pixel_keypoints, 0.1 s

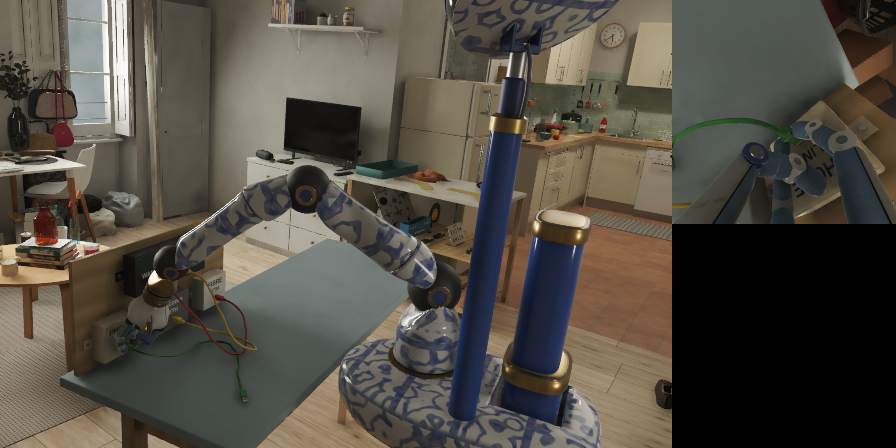R -460 276 1283, -47 78 42, -84 -53 3, 23, tips 0 29 102, 13 11 148, -12 4 146. Base. Camera 710, 8 -96 -27

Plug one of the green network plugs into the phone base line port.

R315624501307690501288670501t500500500i508505499m492505499 B500500500
